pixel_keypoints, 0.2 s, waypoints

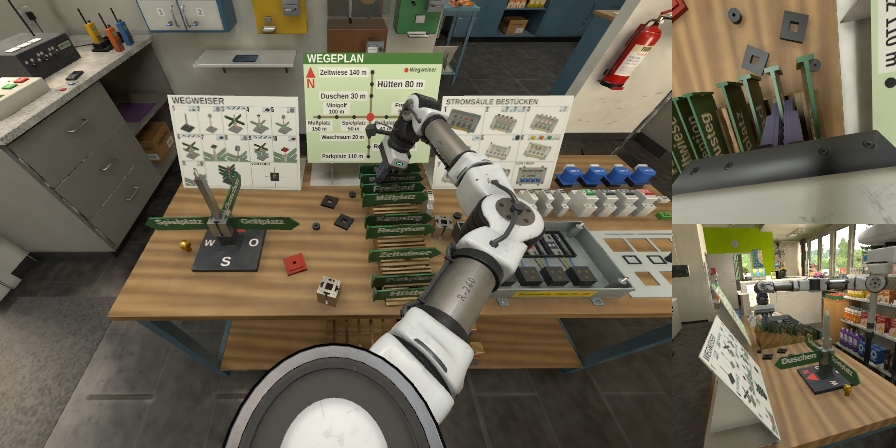R 122 -131 786, -34 62 70, -6 -76 65, 3. Base. Camera 1463, 0 -65 -76

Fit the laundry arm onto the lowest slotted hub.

R561379491540432496540427489
